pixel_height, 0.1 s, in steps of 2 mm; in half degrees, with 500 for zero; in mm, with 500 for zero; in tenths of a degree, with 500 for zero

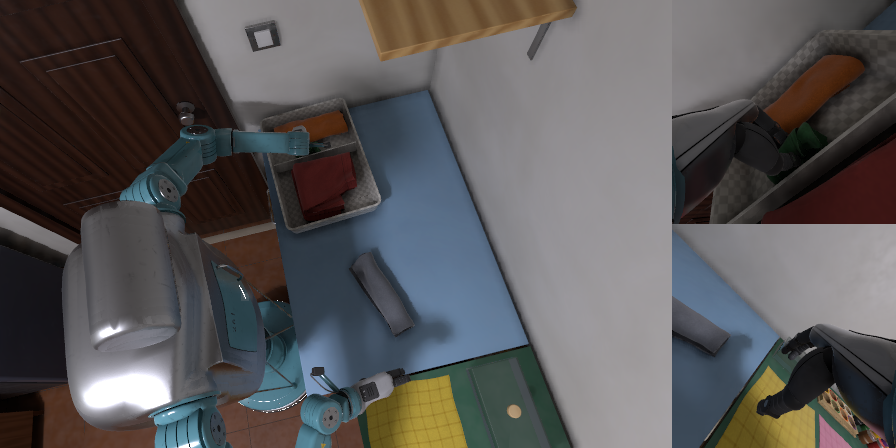R 42 1081 8, 26 96 9, 91 -27 31, 80, tips 15 -1 124, 21 94 126, 4 94 125. L -198 1208 772, 2 100 0, 27 -1 -96, 7, tips 16 -28 125, 21 -51 126, 2 -49 126. Base. Camera 2044, -7 93 37, 100 7 0

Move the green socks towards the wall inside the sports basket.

R384380481t500500500i500500500m500500500 L307147417500500499493t502467488i498521490m503510494 B500500500
